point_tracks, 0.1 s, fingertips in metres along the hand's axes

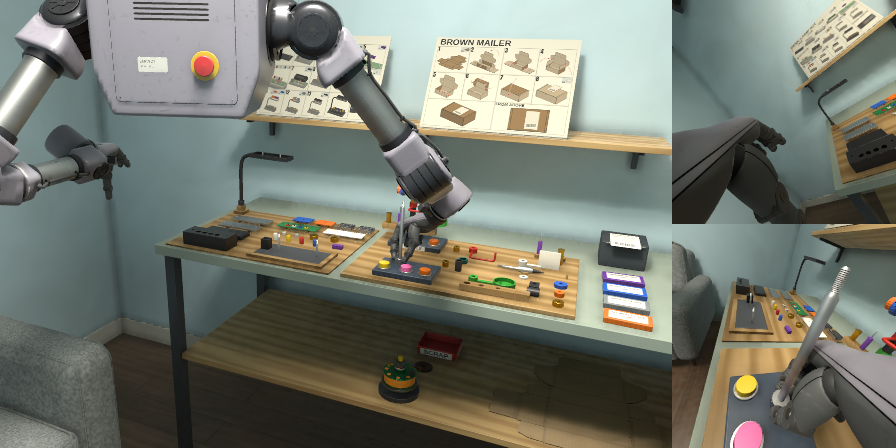R 173 87 1544, -28 95 10, -54 -25 81, 18, tips 15 30 124, 22 63 126, 5 64 125, -12 41 57, -27 39 53. L -559 -116 1470, 1 67 74, -6 74 -67, 96, tips 15 12 123, 26 -105 124, 5 -106 125, -16 -106 122, -40 -102 103. Base. Camera 1377, 2 -95 -30
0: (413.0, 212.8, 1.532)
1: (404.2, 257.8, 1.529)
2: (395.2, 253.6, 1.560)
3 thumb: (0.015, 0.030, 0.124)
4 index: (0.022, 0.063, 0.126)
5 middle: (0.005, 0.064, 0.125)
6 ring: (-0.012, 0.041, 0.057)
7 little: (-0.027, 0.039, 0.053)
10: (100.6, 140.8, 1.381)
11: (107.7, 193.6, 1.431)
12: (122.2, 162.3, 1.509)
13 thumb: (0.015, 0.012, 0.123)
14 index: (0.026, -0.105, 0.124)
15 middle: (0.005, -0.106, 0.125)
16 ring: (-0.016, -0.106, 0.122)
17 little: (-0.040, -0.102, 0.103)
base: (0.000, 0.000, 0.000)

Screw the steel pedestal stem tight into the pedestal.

0: (416.5, 214.9, 1.516)
1: (400.7, 257.5, 1.533)
2: (398.8, 254.4, 1.555)
3 thumb: (0.017, 0.041, 0.121)
4 index: (0.021, 0.056, 0.124)
5 middle: (0.005, 0.060, 0.123)
6 ring: (-0.011, 0.041, 0.057)
7 little: (-0.027, 0.039, 0.051)
10: (100.8, 140.8, 1.382)
11: (107.8, 193.5, 1.432)
12: (122.3, 162.2, 1.509)
